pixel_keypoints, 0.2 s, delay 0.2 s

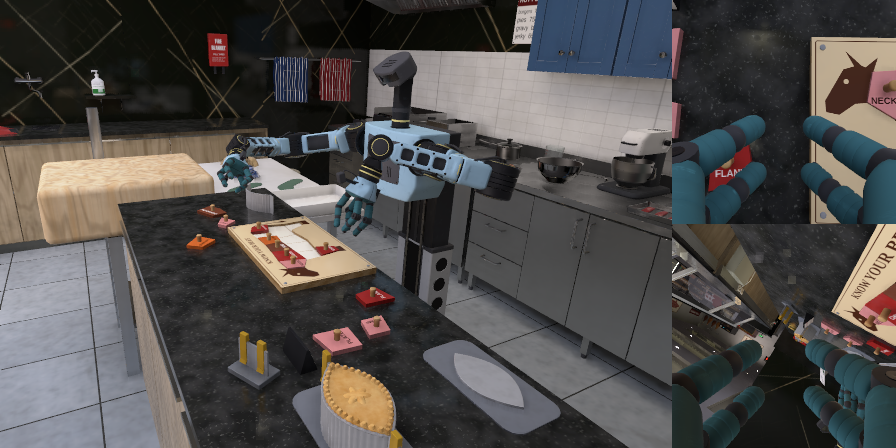R -327 -132 1518, 11 65 -75, 77 42 47, 28, tips 19 -22 131, 19 22 131, -19 22 131, -19 -22 131. L 29 7 1235, -40 91 11, -48 -31 82, 24, tips 19 20 131, 19 -20 131, -19 -20 131, -19 20 131. Base. Camera 612, 3 -94 -34

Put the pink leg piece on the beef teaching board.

R399405505392457560399458567t500501500 L528440500505497502515507497t500500500i500500500m500500500r500500500 B500500500
